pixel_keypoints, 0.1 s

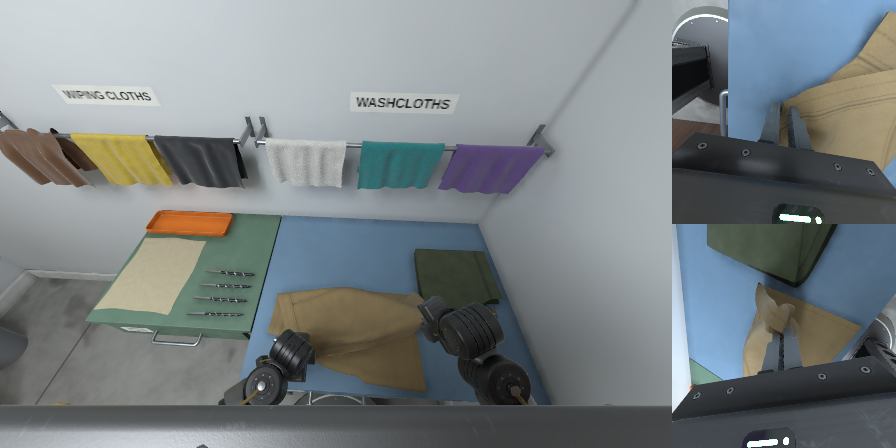R 233 245 614, 2 30 95, 49 83 -27, 3. L -99 399 715, 0 55 83, 4 -83 55, 12. Base. Head 0 50. Camera 1620, 0 -64 -77

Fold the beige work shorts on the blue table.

R611649500587634501594651498 L460692505466692501465706508 B500500500
